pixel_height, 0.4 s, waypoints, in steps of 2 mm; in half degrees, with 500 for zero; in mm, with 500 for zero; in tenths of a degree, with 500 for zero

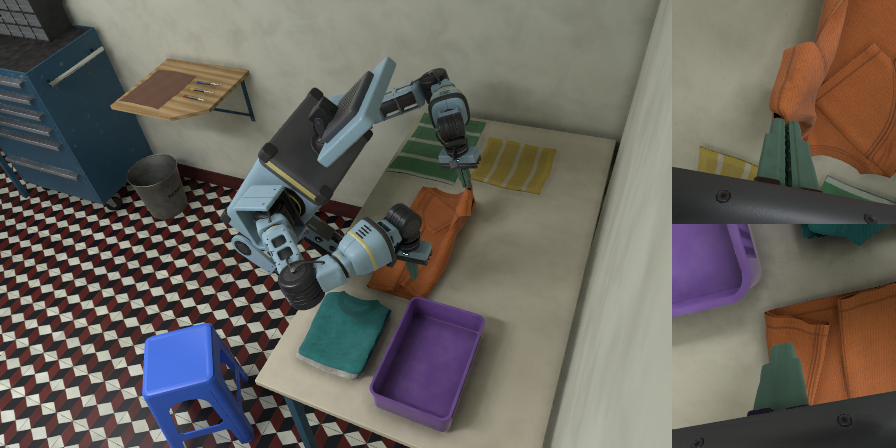R 54 1235 1008, 8 100 -4, -89 9 44, 0. L 245 1175 1297, 22 97 -11, -87 24 43, 2. Base. Camera 2118, -10 70 70, 99 13 0

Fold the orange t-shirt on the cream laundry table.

R413273442 L481187466501500502499
